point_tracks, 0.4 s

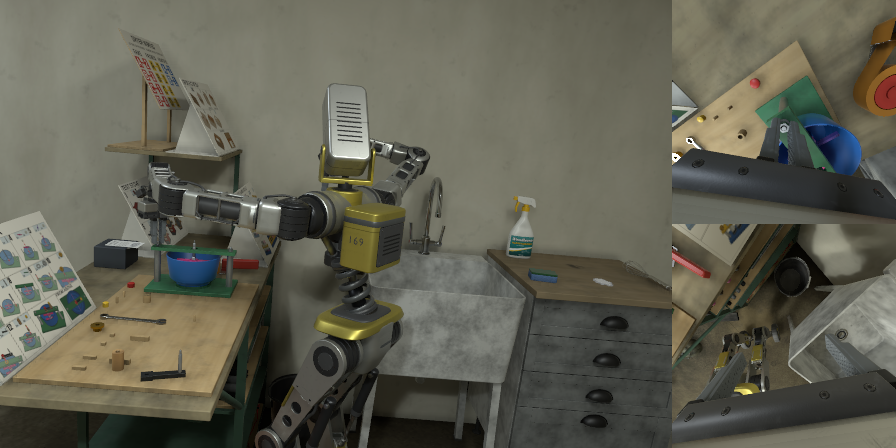R -7 -107 1934, -9 98 20, 56 -12 82, 110. L -551 48 1623, -9 98 20, 71 -8 70, 12. Base. Camera 580, 9 -98 -20
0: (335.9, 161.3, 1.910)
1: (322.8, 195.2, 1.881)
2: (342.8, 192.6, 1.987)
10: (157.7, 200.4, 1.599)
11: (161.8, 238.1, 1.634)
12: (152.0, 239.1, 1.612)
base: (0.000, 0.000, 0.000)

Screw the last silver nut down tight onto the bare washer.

0: (335.9, 161.3, 1.910)
1: (322.8, 195.1, 1.880)
2: (342.8, 192.6, 1.987)
10: (157.8, 200.8, 1.598)
11: (160.2, 239.4, 1.622)
12: (154.0, 238.6, 1.624)
